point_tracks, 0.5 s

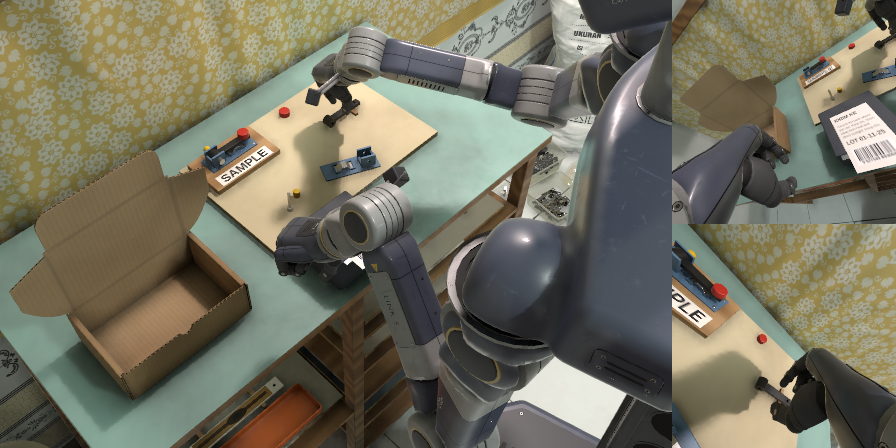R 5 -230 1462, 21 49 84, -64 -58 50, 13, tips 15 27 124, 15 66 126, 6 44 74, -10 40 66, -21 39 59. L -33 67 1123, 3 63 77, 84 40 -36, 10, tips 15 -29 124, 16 -65 126, 6 -43 74, -10 -40 66, -21 -39 60. Base. Camera 1056, -3 -63 -77
0: (324.1, 60.3, 1.361)
1: (343.3, 107.0, 1.454)
2: (332.1, 98.3, 1.470)
3: (0.015, 0.027, 0.124)
4: (0.015, 0.066, 0.126)
5: (0.006, 0.044, 0.074)
6: (-0.010, 0.040, 0.066)
7: (-0.021, 0.039, 0.059)
10: (307.6, 216.4, 1.030)
11: (320.9, 273.1, 1.118)
12: (303.8, 264.4, 1.128)
13: (0.015, -0.029, 0.124)
14: (0.016, -0.065, 0.126)
15: (0.006, -0.043, 0.074)
16: (-0.010, -0.040, 0.066)
17: (-0.021, -0.039, 0.060)
base: (0.000, 0.000, 0.000)

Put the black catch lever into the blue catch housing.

0: (323.3, 56.2, 1.376)
1: (343.6, 100.7, 1.471)
2: (331.7, 92.7, 1.487)
5: (0.006, 0.044, 0.073)
6: (-0.010, 0.040, 0.065)
7: (-0.021, 0.039, 0.060)
10: (307.6, 216.4, 1.030)
11: (321.1, 273.2, 1.117)
12: (303.8, 264.4, 1.128)
14: (0.015, -0.065, 0.126)
15: (0.006, -0.043, 0.075)
